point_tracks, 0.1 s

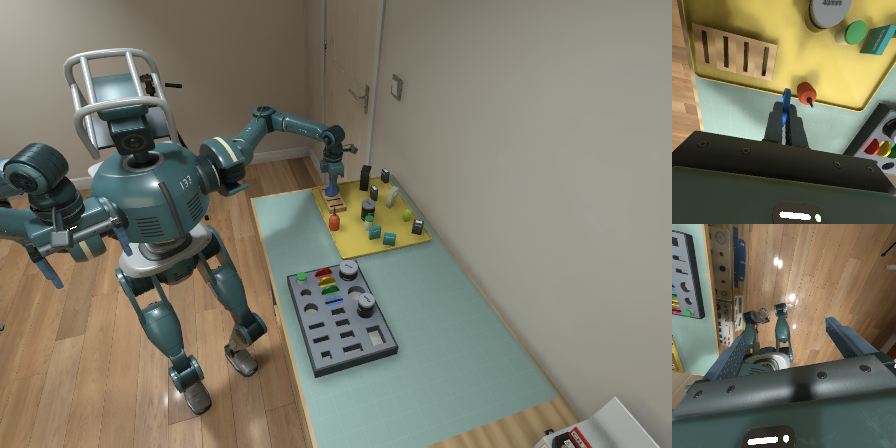R -450 75 701, -2 75 66, -73 44 -52, 110. L -12 -139 1403, -2 74 67, 30 64 -71, 6. Base. Camera 984, 2 -75 -66
0: (63.1, 213.6, 0.622)
1: (128.1, 246.8, 0.735)
2: (53.0, 281.3, 0.667)
10: (332.2, 157.7, 1.323)
11: (332.9, 187.6, 1.394)
12: (330.8, 183.5, 1.413)
base: (0.000, 0.000, 0.000)

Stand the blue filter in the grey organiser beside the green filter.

0: (63.2, 213.6, 0.622)
1: (128.2, 246.8, 0.735)
2: (53.1, 281.3, 0.668)
10: (332.3, 165.2, 1.276)
11: (333.4, 195.8, 1.346)
12: (331.2, 191.6, 1.365)
